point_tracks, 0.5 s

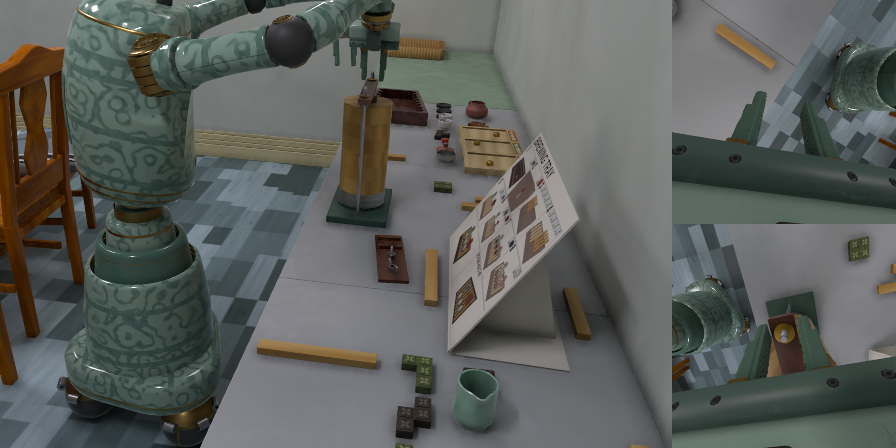R 87 -351 1426, -1 77 64, 99 11 -11, 30. L 28 -475 1776, 3 100 7, -98 5 -21, 38. Base. Camera 618, 4 -90 -44
0: (374.7, 23.5, 1.349)
1: (361.4, 72.6, 1.429)
2: (382.6, 74.4, 1.423)
10: (343.1, 18.6, 1.767)
11: (334.7, 60.4, 1.769)
12: (354.0, 60.6, 1.782)
base: (0.000, 0.000, 0.000)

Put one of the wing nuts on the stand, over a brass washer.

0: (375.6, 14.0, 1.340)
1: (362.0, 64.0, 1.419)
2: (383.4, 65.7, 1.414)
10: (343.1, 18.6, 1.767)
11: (334.7, 60.4, 1.769)
12: (354.1, 60.6, 1.782)
